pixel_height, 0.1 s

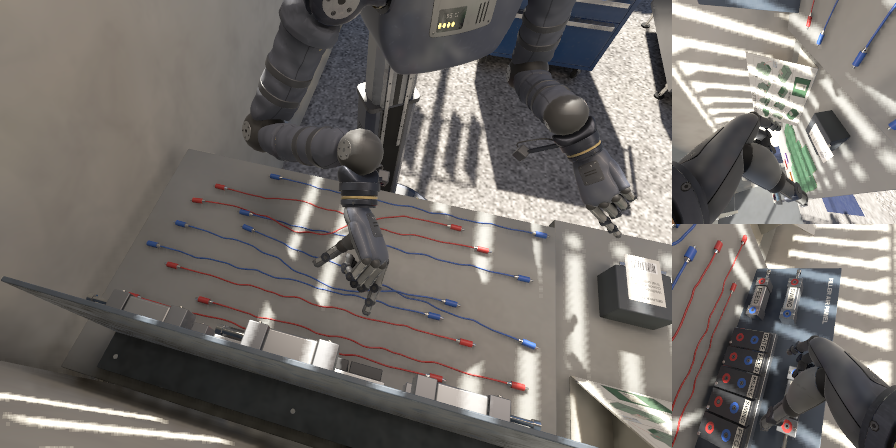R 4 609 217, -55 64 -53, 69 0 -72, 72, tips 15 -12 123, 15 105 124, 6 44 74, -10 40 66, -22 39 60. L 548 664 398, 76 64 -9, 13 0 99, 72, tips 15 12 123, 15 -105 124, 6 -44 75, -10 -40 67, -21 -39 60. Base. Camera 848, -1 88 48, 100 1 0

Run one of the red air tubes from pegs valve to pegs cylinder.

R341283239500500500501t500500500i500500501m500500500r500500500l501499500 L608207184500501500499t500500500i500500501m500501499r500500500l500500500 B500500469
